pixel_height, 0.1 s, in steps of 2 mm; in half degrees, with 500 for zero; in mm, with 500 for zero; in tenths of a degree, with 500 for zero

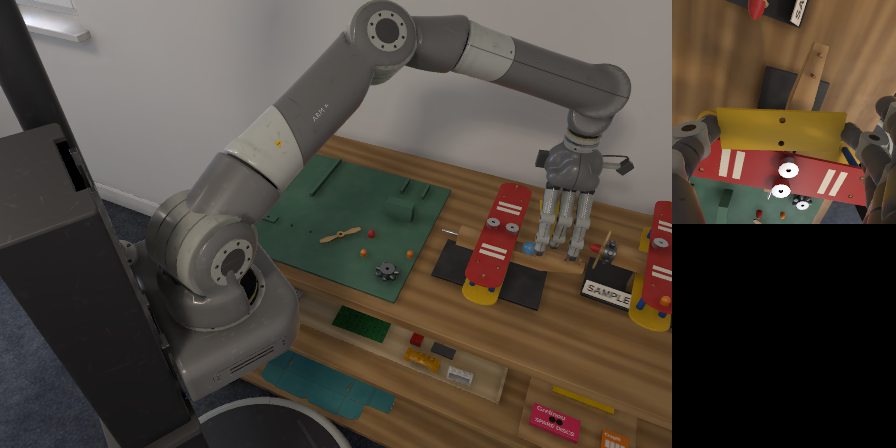R 434 687 766, 0 100 -2, -25 -2 -97, 115, tips 0 -72 176, 30 94 176, 0 66 178, -30 94 176. Base. Camera 1636, -1 67 74, 100 2 0

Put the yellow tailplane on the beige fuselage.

R566232467499515500485t500511501m500485501r500500501
